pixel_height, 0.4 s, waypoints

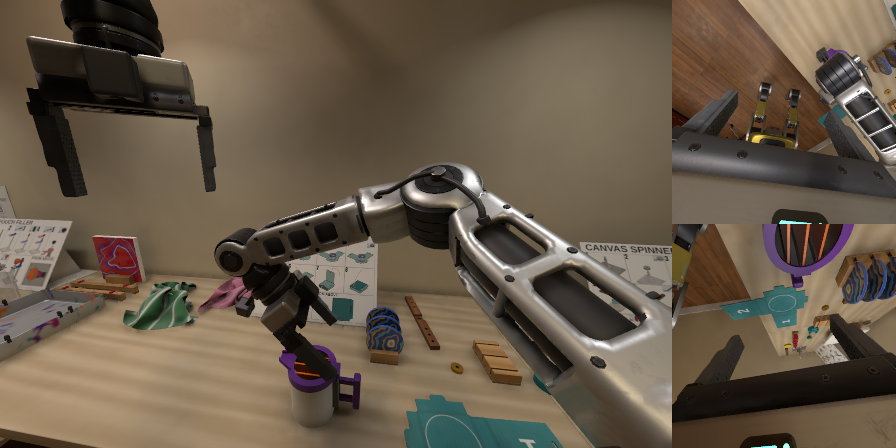R -13 285 325, 64 77 -2, 1 1 100, 110. L -211 15 255, 0 100 0, 90 0 43, 110. Base. Camera 489, 0 24 97, 100 0 0

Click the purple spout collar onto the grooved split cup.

done
